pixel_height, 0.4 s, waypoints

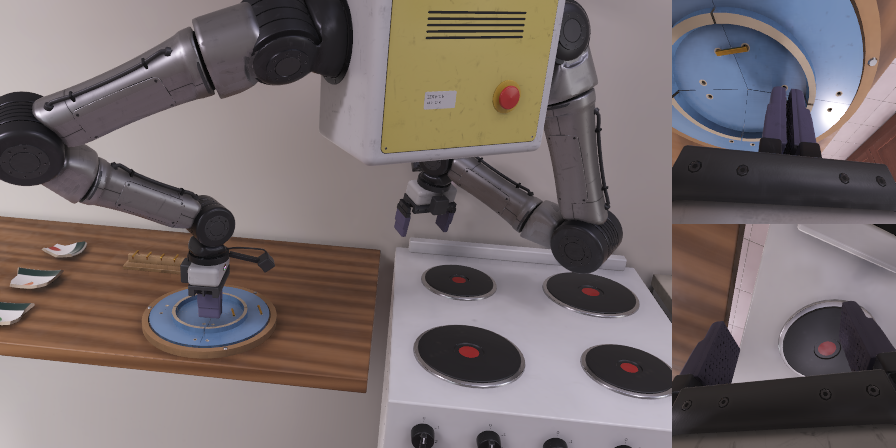R 215 564 1373, -11 98 18, 91 3 41, 94. L -195 629 1088, 0 100 0, -6 0 -100, 3. Base. Camera 678, 2 38 92, 100 -5 0

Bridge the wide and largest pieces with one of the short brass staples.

R421224114 L209310045499500500497 B500500500
